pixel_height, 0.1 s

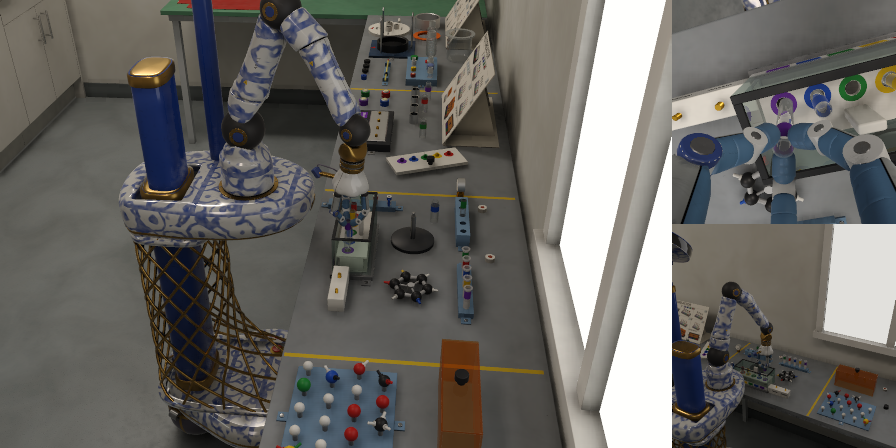R 14 1016 1558, -7 100 1, 78 5 63, 10, tips 0 -12 146, 10 6 146, -13 7 146. Base. Camera 1173, -1 55 83, 100 1 0

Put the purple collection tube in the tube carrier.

R346219158498500496490t500509495i488495493m513492493 B500500500
